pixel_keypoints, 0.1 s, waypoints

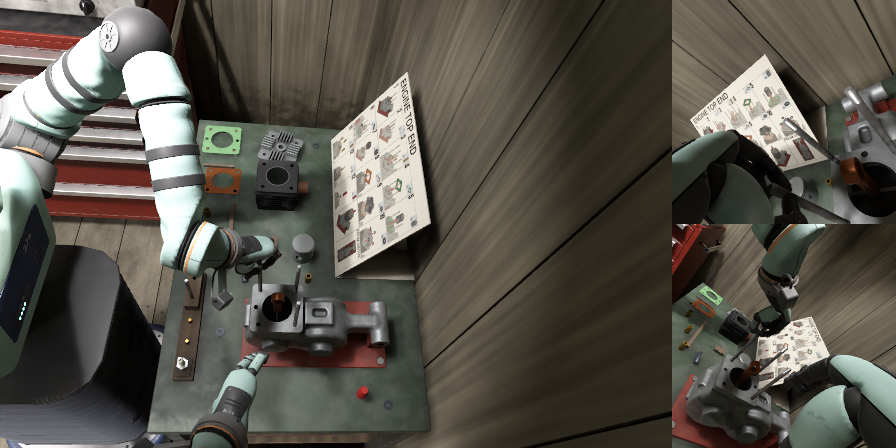R -133 239 678, -6 34 94, 37 -87 33, 81, tips 13 -10 103, 18 89 104, 3 90 105. L -135 80 845, -10 49 86, -80 47 -36, 0, tips 16 -30 90, 16 -46 92, 6 -36 60. Base. Camera 1797, 13 -51 -85

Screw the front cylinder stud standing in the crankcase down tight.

R393746501391800500421697500t500500500 L423516502420564504431570493t501486492i503513491m500500496 B500500500
